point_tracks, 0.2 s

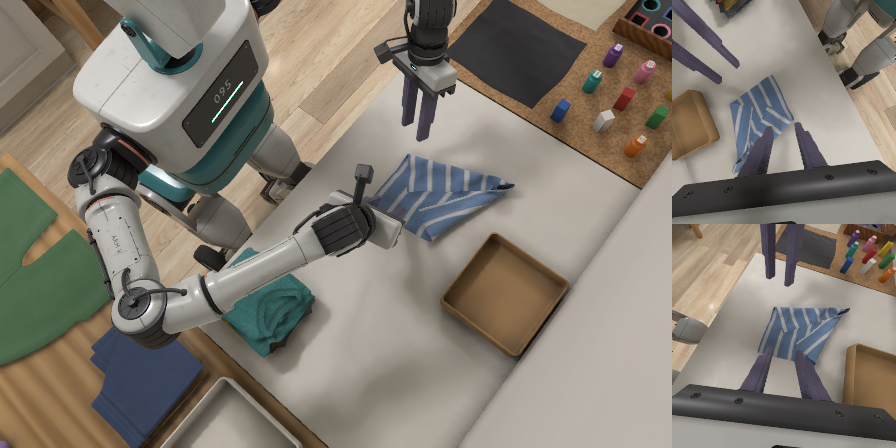R 99 -31 1024, 38 -16 91, 86 43 -28, 41. L 158 -194 1068, 1 60 80, -50 -69 52, 40. Base. Camera 1065, -10 -35 -93
0: (366.3, 216.3, 0.915)
1: (372.7, 200.1, 1.032)
2: (401.0, 213.6, 1.015)
10: (421.5, 76.3, 0.972)
11: (405.7, 116.9, 1.084)
12: (423.2, 134.7, 1.052)
base: (0.000, 0.000, 0.000)

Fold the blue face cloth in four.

0: (361.9, 216.8, 0.923)
1: (369.9, 198.6, 1.039)
2: (397.5, 213.1, 1.022)
10: (420.6, 80.6, 0.972)
11: (407.7, 119.2, 1.086)
12: (421.5, 138.6, 1.053)
